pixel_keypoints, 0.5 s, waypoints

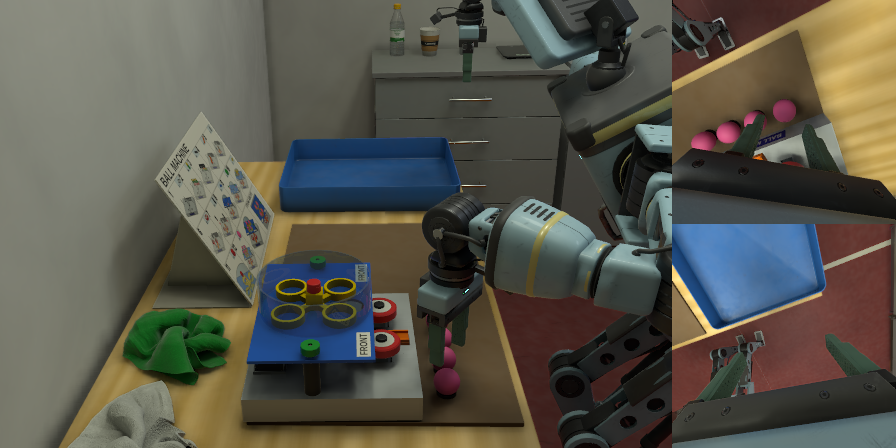R 337 -392 1840, 3 91 42, 16 -42 89, 110. L 169 186 1082, 2 90 43, -62 35 -70, 53. Base. Camera 728, -3 -90 -42

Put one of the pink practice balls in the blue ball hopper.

L613628523596745522621710521 B500500500
